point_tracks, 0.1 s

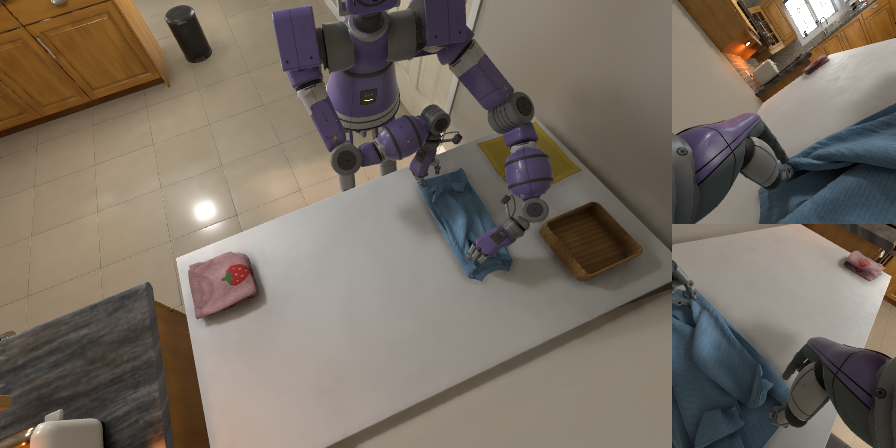R 326 -158 1136, 49 35 80, -69 71 11, 29, tips 15 17 124, 15 77 126, 6 44 75, -10 41 66. L 429 103 1040, -17 60 78, 84 -32 43, 0, tips 15 -40 123, 17 -55 125, 7 -45 63, -10 -43 56. Base. Camera 1833, -9 -47 -88
0: (419.5, 159.6, 1.040)
1: (434.7, 172.0, 1.133)
2: (424.5, 182.3, 1.139)
3: (0.015, 0.017, 0.124)
4: (0.015, 0.077, 0.126)
5: (0.006, 0.044, 0.075)
6: (-0.010, 0.041, 0.066)
10: (491.8, 233.6, 0.947)
11: (473.2, 254.4, 1.045)
12: (468.9, 256.7, 1.036)
13: (0.015, -0.040, 0.123)
14: (0.017, -0.055, 0.125)
15: (0.007, -0.045, 0.063)
16: (-0.010, -0.043, 0.056)
base: (0.000, 0.000, 0.000)

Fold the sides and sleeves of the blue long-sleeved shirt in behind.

0: (421.4, 159.4, 1.032)
1: (434.7, 171.5, 1.129)
2: (425.5, 182.7, 1.131)
4: (0.015, 0.078, 0.126)
10: (491.8, 233.6, 0.947)
11: (473.2, 254.5, 1.045)
12: (469.0, 256.7, 1.036)
13: (0.020, -0.072, 0.106)
14: (0.022, -0.024, 0.106)
